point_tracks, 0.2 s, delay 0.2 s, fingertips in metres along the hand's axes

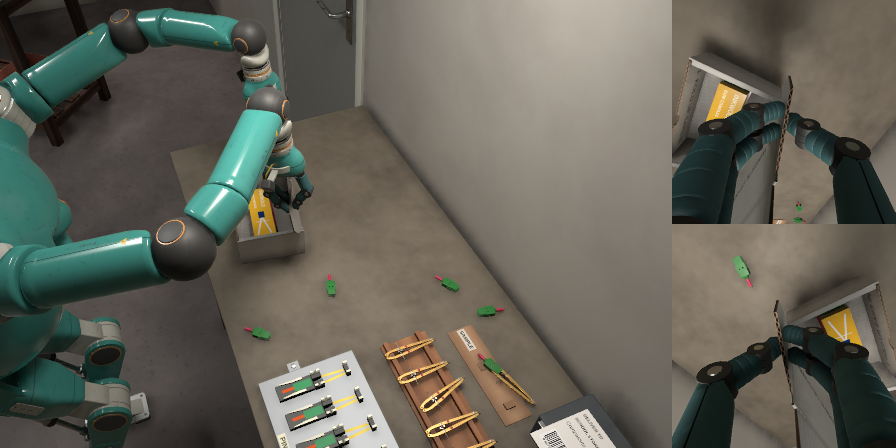R -90 -43 1156, 12 67 74, -97 -9 23, 0, tips 0 -8 145, 12 6 146, -12 9 146. L -149 -223 1329, 12 67 73, 77 -53 36, 0, tips 0 8 145, 12 -6 146, -12 -9 147. Base. Camera 986, -1 -69 -72
0: (279.5, 157.1, 1.068)
1: (295.3, 202.0, 1.154)
2: (285.9, 201.2, 1.158)
3 thumb: (0.000, -0.008, 0.145)
4 index: (0.012, 0.006, 0.146)
5 middle: (-0.012, 0.009, 0.146)
10: (260.1, 84.0, 1.241)
11: (274.6, 125.5, 1.333)
12: (267.6, 129.6, 1.326)
13 thumb: (0.000, 0.008, 0.145)
14 index: (0.012, -0.006, 0.146)
15 middle: (-0.012, -0.009, 0.147)
base: (0.000, 0.000, 0.000)

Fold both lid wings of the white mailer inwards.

0: (265.9, 157.2, 1.075)
1: (284.4, 202.4, 1.158)
2: (277.4, 198.6, 1.169)
3 thumb: (0.000, 0.004, 0.139)
4 index: (0.012, -0.001, 0.142)
5 middle: (-0.012, -0.001, 0.142)
10: (250.1, 90.0, 1.233)
11: (266.5, 130.0, 1.327)
12: (262.5, 135.6, 1.316)
13 thumb: (0.000, -0.004, 0.139)
14 index: (0.012, -0.001, 0.143)
15 middle: (-0.012, 0.002, 0.142)
